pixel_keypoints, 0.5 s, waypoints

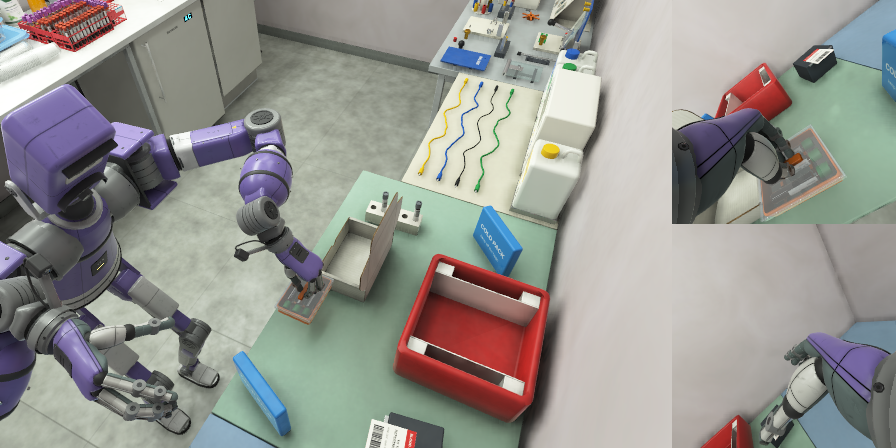R -228 182 593, 89 8 44, 28 67 -69, 96, tips 15 -12 123, 21 106 124, 4 106 125, -13 107 122. L -73 153 1034, 0 65 76, -91 -31 27, 7, tips 15 -35 125, 24 -56 126, 7 -57 126, -10 -43 56. Base. Camera 993, 0 -65 -76

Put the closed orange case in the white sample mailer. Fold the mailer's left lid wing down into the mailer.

R228707501 L501491532497538528504542530t501482494i497509497m499508495r500501501 B500500500
